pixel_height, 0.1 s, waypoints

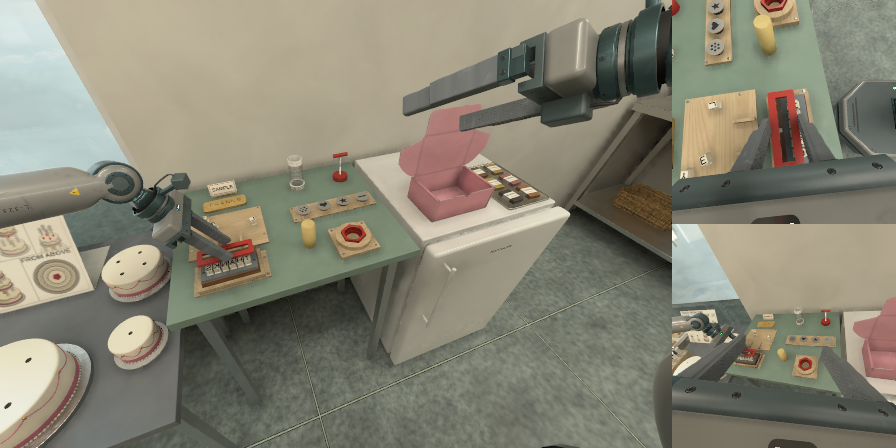R 154 143 393, -59 50 63, 81 35 47, 128. L -274 490 451, 46 87 18, 35 1 -94, 47. Base. Camera 576, 0 67 74, 100 0 0

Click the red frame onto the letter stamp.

R442113432 L225253083500501500494 B499500500
